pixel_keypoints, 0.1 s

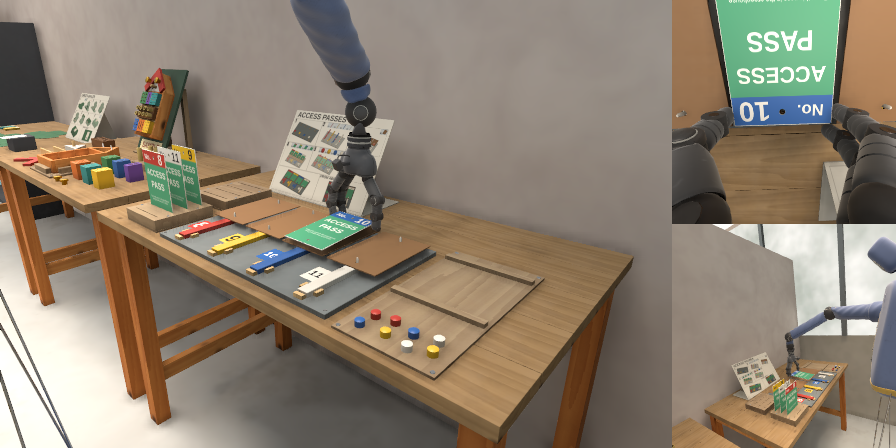R 50 -23 1209, -4 95 32, -66 -26 71, 121, tips 0 -76 177, 15 70 178, -15 64 178. Base. Camera 444, -1 -94 -35

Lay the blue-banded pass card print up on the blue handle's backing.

R521421505536497509503479501t500503501i500494501m500500500 B500500500
